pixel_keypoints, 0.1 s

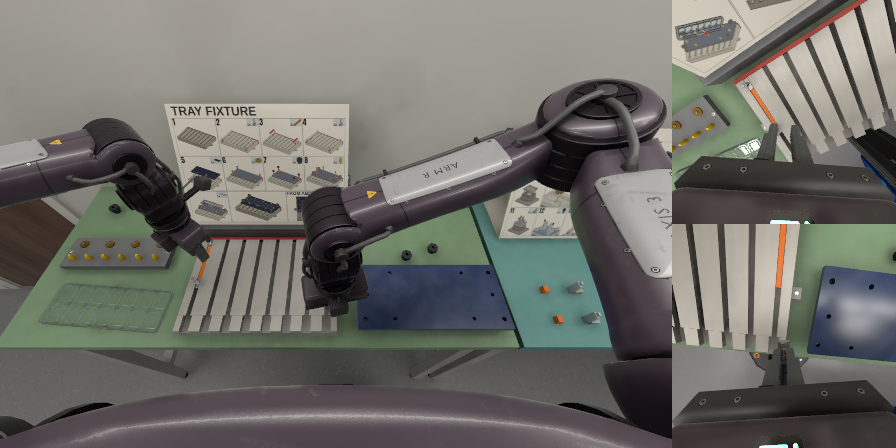R -2 169 570, 0 58 81, 98 -16 11, 6. L -305 65 615, 0 59 81, 82 46 -33, 18. Base. Head 0 54. Camera 673, 0 -58 -81

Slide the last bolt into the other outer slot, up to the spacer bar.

R488604520485635518494635514 L338494500 B500500500
